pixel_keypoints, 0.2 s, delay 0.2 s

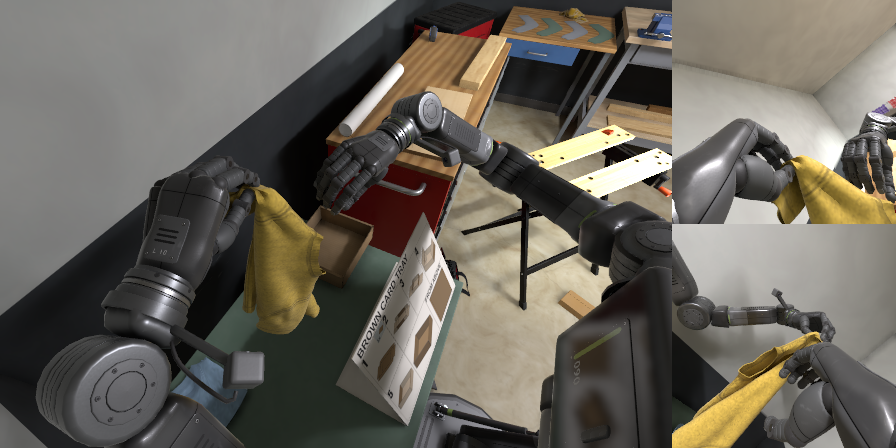R 9 -33 538, -58 76 28, -33 9 -94, 51, tips 15 14 124, 21 80 125, 4 80 125, -13 80 121, -27 83 109. L -108 -35 385, 22 -32 92, -9 94 34, 0, tips 17 -47 121, 22 -61 126, 4 -58 125, -12 -54 122, -27 -56 109. Base. Camera 1689, -2 -65 -76

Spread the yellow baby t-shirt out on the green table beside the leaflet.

R558381453507459464501472446t500500500i500499500m500499500r500500500l500499500 L343504498410467499410443499t501483491i498516494m501507497r500500500l500500500 B500500500
